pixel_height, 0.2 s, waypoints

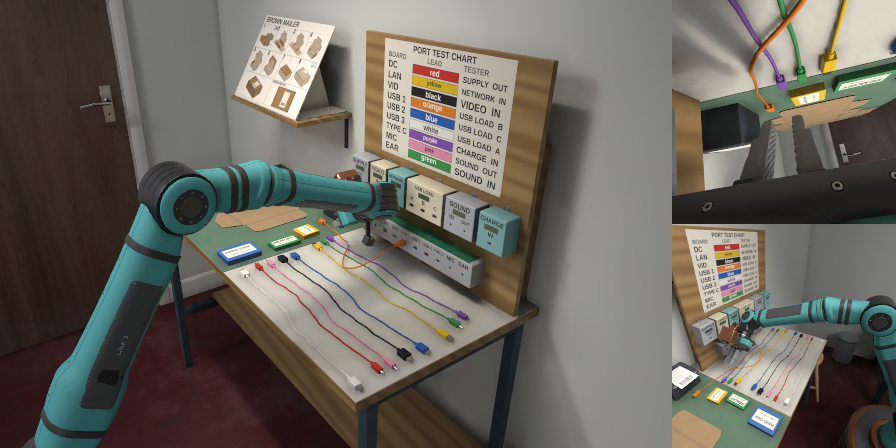R 11 703 1456, -45 59 67, -83 0 -56, 18. Base. Camera 781, 0 44 90, 100 1 0

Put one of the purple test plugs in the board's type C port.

R339221077500496500503 B500500500
